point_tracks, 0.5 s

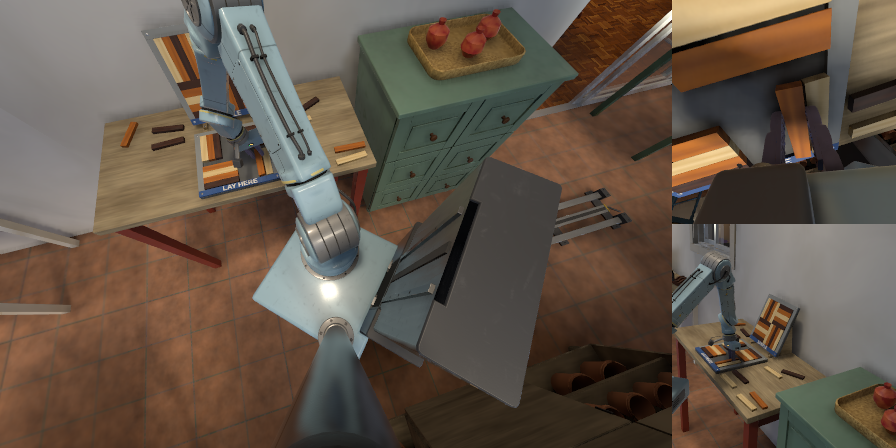R -292 -247 798, 18 31 93, 94 -32 -8, 22. Camera 686, 0 -37 -93
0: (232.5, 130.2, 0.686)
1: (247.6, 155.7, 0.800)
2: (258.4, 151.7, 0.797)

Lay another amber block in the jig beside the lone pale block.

0: (233.3, 131.3, 0.686)
1: (246.5, 157.3, 0.800)
2: (261.1, 151.6, 0.796)
